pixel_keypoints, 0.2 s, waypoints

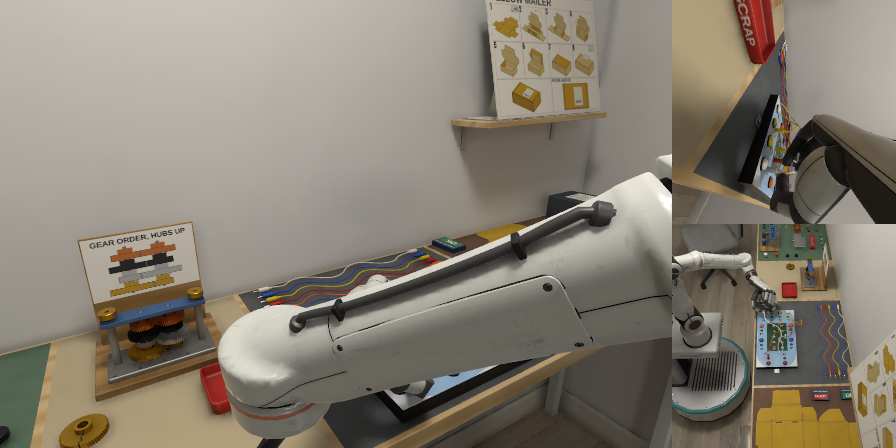R 113 192 562, 79 44 42, -24 -41 88, 5, tips 24 47 154, 25 86 157, 9 61 102, -14 57 93, -31 56 82. Base. Camera 419, -3 -95 -31

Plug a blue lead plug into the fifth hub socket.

R507626474578688474569667482t501499500i500502499m500500503r500500500l501500502 B500500500
